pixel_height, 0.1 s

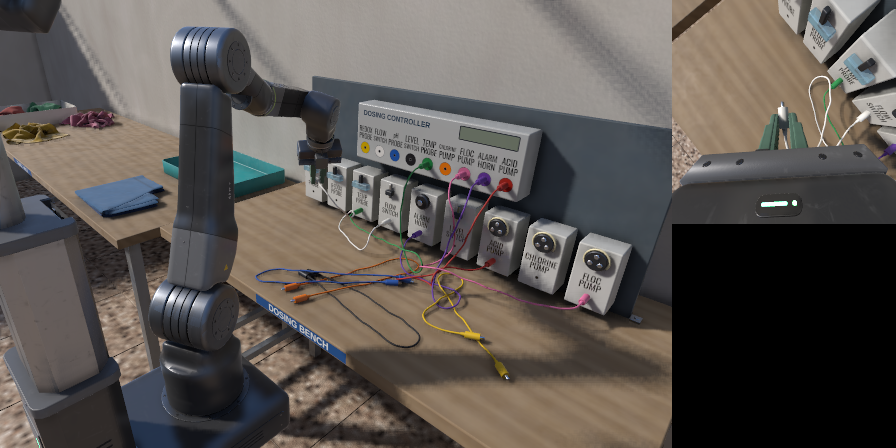R -45 417 1173, -7 91 42, 98 -1 19, 13. Base. Camera 615, 1 43 90, 100 -1 0

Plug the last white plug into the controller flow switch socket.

R331169221503537499487
